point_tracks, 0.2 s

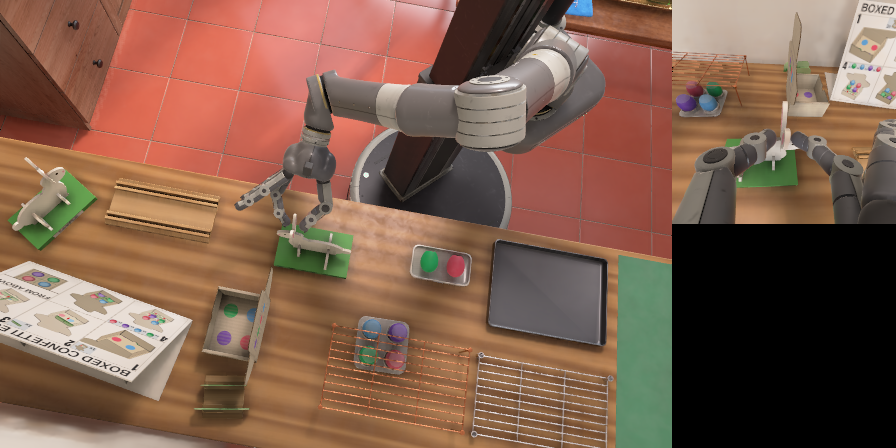R -89 -10 1195, -25 92 30, -97 -26 -2, 19, tips 0 -22 176, 30 121 160, 0 20 178, -30 122 159. Base. Camera 1315, 6 -29 -96
0: (307.6, 166.6, 1.159)
1: (303.3, 220.7, 1.196)
2: (286.3, 216.2, 1.195)
3: (0.000, -0.022, 0.176)
4: (0.030, 0.121, 0.160)
5: (0.000, 0.020, 0.178)
6: (-0.030, 0.122, 0.159)
base: (0.000, 0.000, 0.000)

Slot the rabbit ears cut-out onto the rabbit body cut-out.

0: (308.0, 161.3, 1.144)
1: (304.0, 216.0, 1.182)
2: (286.7, 211.4, 1.182)
4: (0.030, 0.126, 0.156)
5: (0.000, 0.019, 0.178)
6: (-0.030, 0.125, 0.157)
